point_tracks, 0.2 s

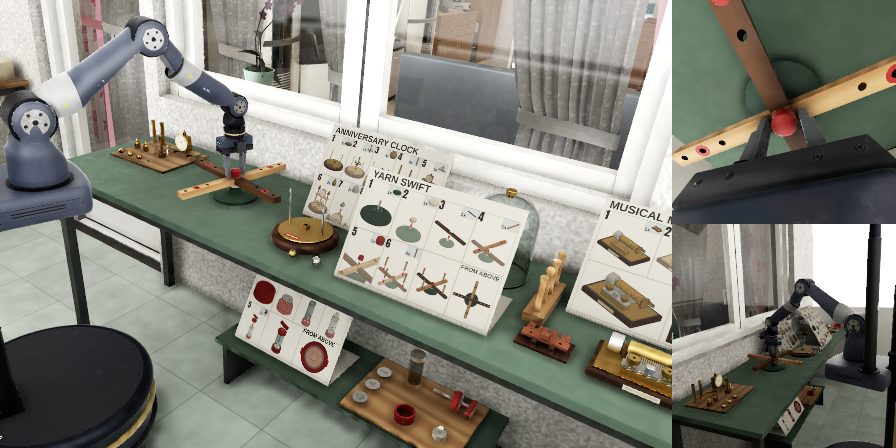R -331 -173 1904, -6 90 44, 78 -23 58, 43. Base. Camera 1529, 6 -89 -44
0: (233.5, 135.2, 1.851)
1: (225.6, 172.1, 1.886)
2: (242.4, 168.7, 1.922)
base: (0.000, 0.000, 0.000)

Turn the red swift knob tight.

0: (233.6, 135.2, 1.851)
1: (229.2, 173.4, 1.877)
2: (238.9, 167.4, 1.930)
